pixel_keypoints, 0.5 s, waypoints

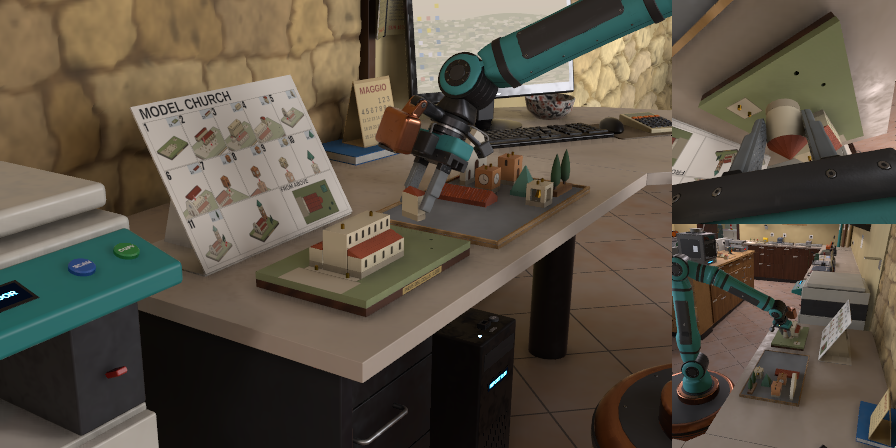R 139 -39 1550, -40 92 0, 58 25 -78, 41. Camera 535, -1 -95 -31

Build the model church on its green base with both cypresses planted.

R568390481535487466560495478
